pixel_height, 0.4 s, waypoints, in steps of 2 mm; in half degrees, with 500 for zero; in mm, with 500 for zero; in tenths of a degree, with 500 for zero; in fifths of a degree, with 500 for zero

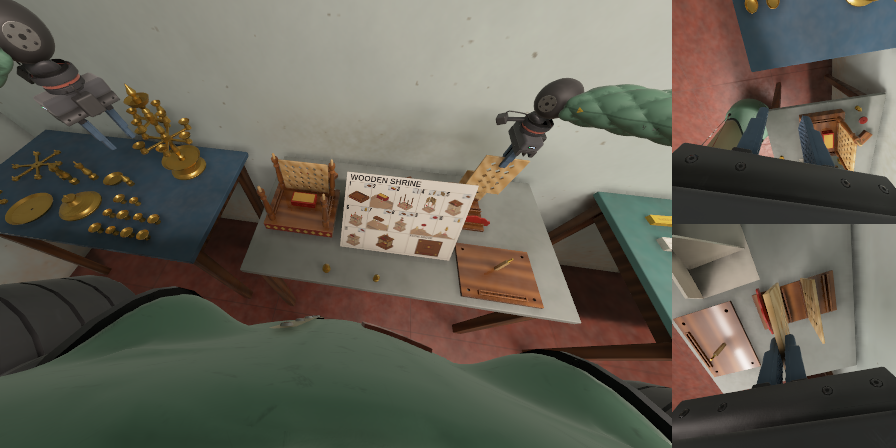R 547 522 549, 0 100 0, 21 0 98, 5. L -528 358 460, 0 100 0, 52 -1 86, 40. Base. Head 9 59. Camera 1591, 0 86 52, 100 0 0

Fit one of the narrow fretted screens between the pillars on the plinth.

R483136582500528500495 L118137616
